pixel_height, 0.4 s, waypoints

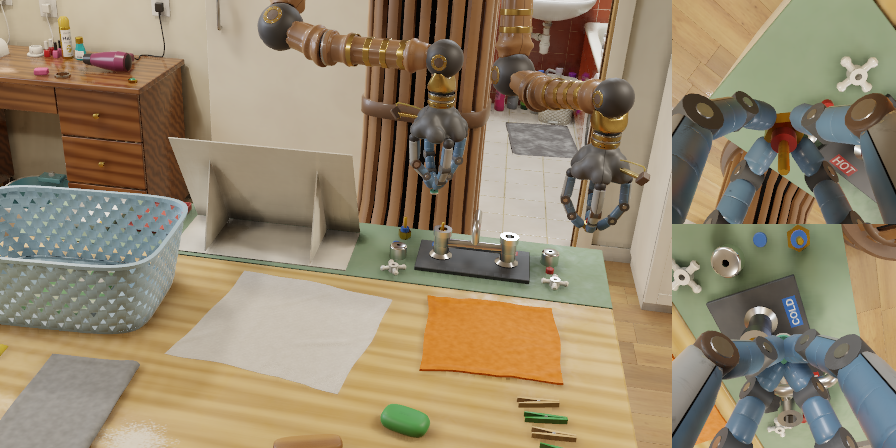R 245 722 1703, 1 100 -1, 97 0 26, 1, tips 0 -11 178, 10 0 179, 0 10 179, -10 0 179. L 579 766 1596, 0 100 0, -24 0 -97, 22, tips 0 20 178, 22 0 178, 0 -21 179, -22 0 179. Base. Camera 899, 1 44 90, 100 -2 0

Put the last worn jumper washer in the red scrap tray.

R373165189501529501499t500517489i474500482m500475483r526500482 L590220133500500500485t500484491i476502486m493525485r525497485 B500500500
